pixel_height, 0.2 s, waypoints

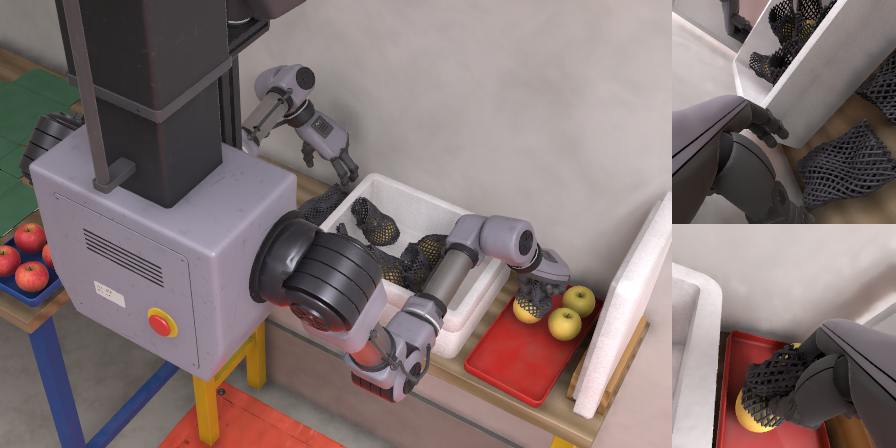R 416 1298 1200, 0 100 0, 90 0 45, 3, tips 14 36 125, 21 54 126, 5 55 125, -11 40 64, -27 38 59. L 28 1275 1509, 15 97 21, -82 0 57, 82, tips 15 2 125, 25 -95 125, 5 -95 125, -11 -40 66, -27 -37 60. Base. Camera 1376, 2 69 73, 100 -3 0

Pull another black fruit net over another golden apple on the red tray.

R533290081500500500497t501503499i500498499m500499499r500500500l500500500 L327168108495497501507t500504500i500496500m500496500r500500500l500500500
